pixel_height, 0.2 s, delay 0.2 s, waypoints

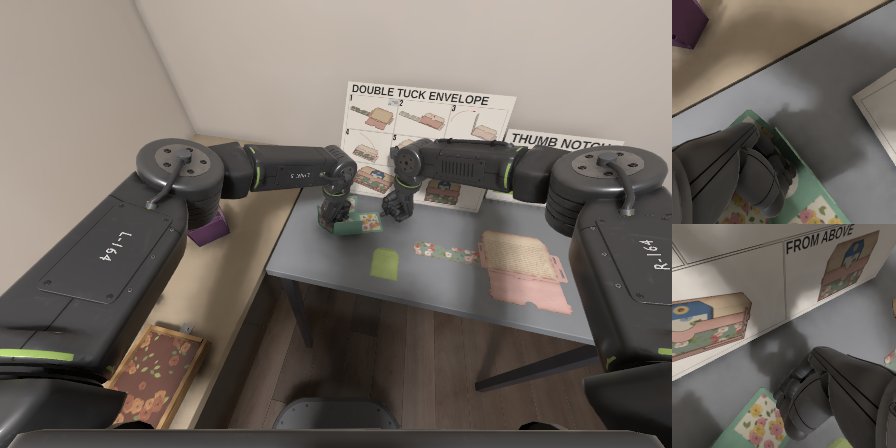R 132 518 466, -65 76 -5, 75 66 8, 0, tips 18 37 67, 14 40 105, 5 36 62, -8 33 56, -19 32 50. L 26 525 457, 59 80 10, 80 -60 5, 0, tips 18 -36 68, 15 -36 103, 5 -36 62, -8 -34 56, -19 -33 50. Base. Head 0 50. Camera 533, 0 77 64, 100 0 0

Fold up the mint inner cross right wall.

R382213015500500500500t500500500i500500500m500500500r500500500l501500501 L344218006501499500500t500499500i499497501m500500501r500500501l500501500 B500500500
